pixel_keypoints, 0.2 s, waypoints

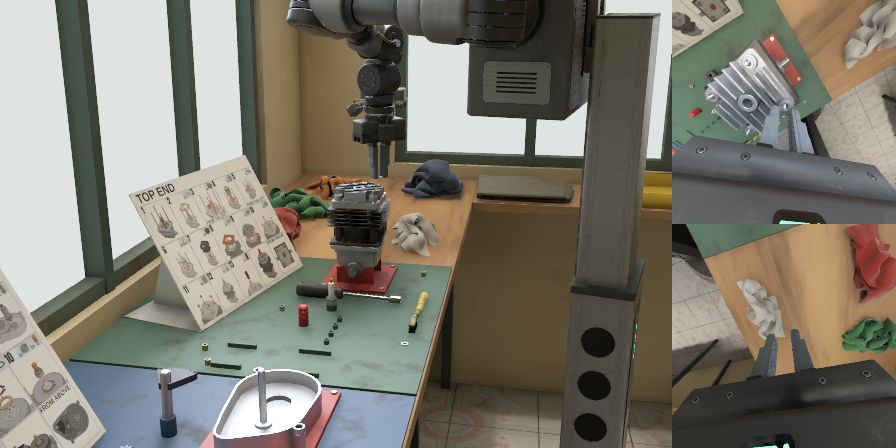R 122 -228 2015, 1 96 28, -96 -6 26, 20. L 97 -116 1765, 1 96 28, 89 -14 43, 14. Base. Camera 1435, -1 -96 -28

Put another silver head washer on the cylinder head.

R546297500 L542349502547427501537429503 B500500500
